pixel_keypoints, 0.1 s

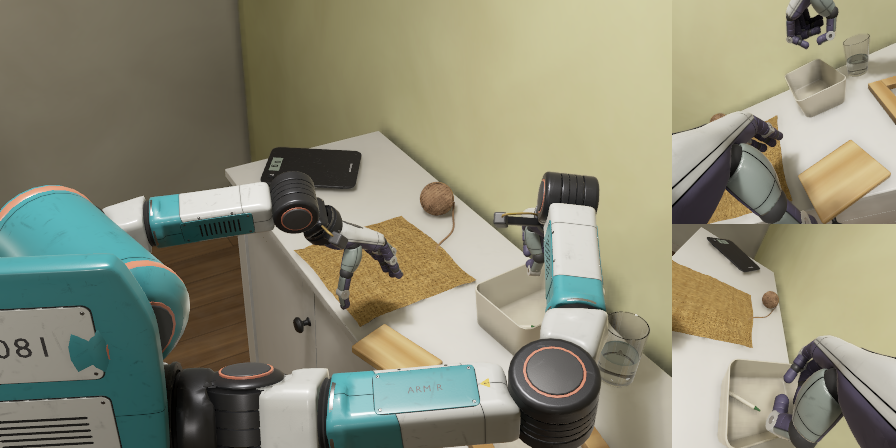R 314 65 1293, 1 83 56, 8 -56 82, 4, tips 17 31 104, 18 64 105, 6 36 87, -9 32 78, -18 32 70. L 58 103 1324, 16 89 42, -77 38 -51, 93, tips 15 9 122, 21 -104 119, 4 -105 123, -13 -105 119, -29 -102 98. Camera 953, -1 -83 -56

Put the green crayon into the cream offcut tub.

R701465500692566499690551502t500500500i500500500m500500500r500499499l500501501 L522478493507597493558554493t500500500i500500500m500500500r500500500l500500500
